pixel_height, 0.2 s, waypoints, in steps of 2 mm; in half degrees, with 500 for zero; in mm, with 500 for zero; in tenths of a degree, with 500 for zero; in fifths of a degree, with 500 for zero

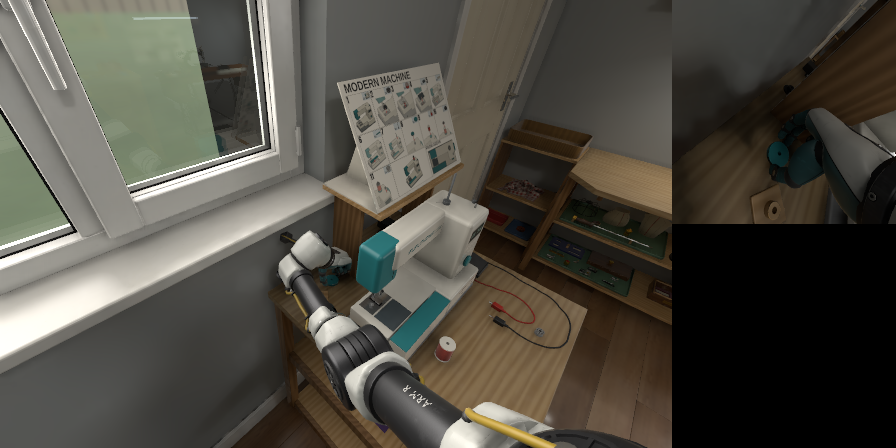R 11 675 624, 2 100 1, 57 -2 82, 39, tips 15 17 124, 24 74 125, 7 69 125, -10 40 66, -21 39 59. Base. Head -33 34. Camera 1415, 2 61 79, 100 -4 0

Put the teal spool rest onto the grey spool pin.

R331275370499500501488t500506500i500494500m500493500r500500500l500500500 E501500
